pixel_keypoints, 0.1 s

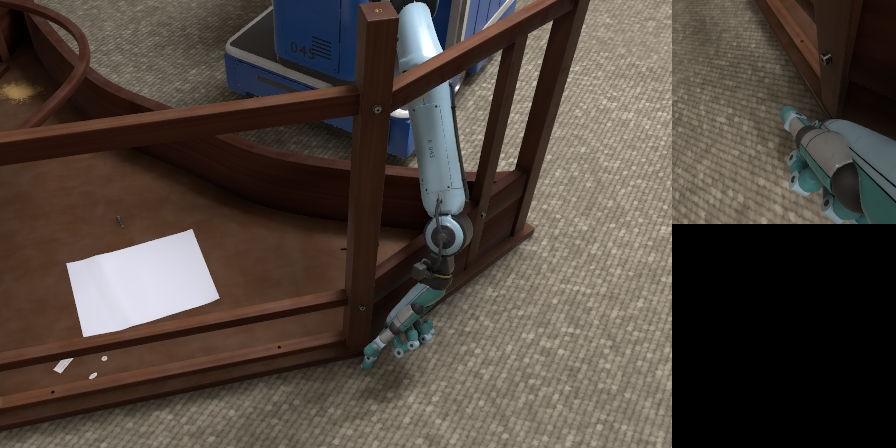R 156 269 1416, 24 97 -9, -75 25 61, 0, tips 66 124 88, 24 50 75, 7 183 120, -12 45 70, -28 44 65. Camera 1287, 2 -69 -72

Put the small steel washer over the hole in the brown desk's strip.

R570619500592712499583714500t500500500i500500500m498500501r500500500l500499501
